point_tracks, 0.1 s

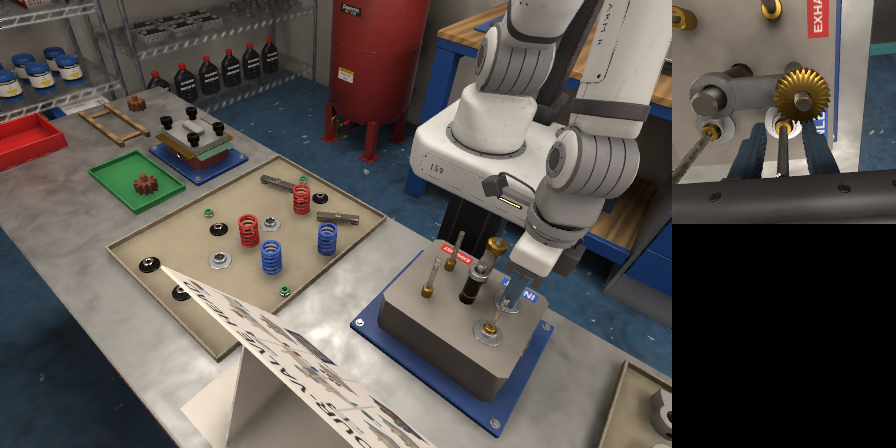R 263 97 585, -6 73 68, 65 -49 59, 33. Base. Camera 570, 6 -73 -68
0: (548.5, 230.6, 0.503)
1: (506.8, 300.0, 0.569)
2: (520.5, 278.9, 0.600)
base: (0.000, 0.000, 0.000)

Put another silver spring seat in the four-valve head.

0: (564.7, 203.7, 0.473)
1: (518.6, 280.4, 0.538)
2: (532.4, 259.3, 0.569)
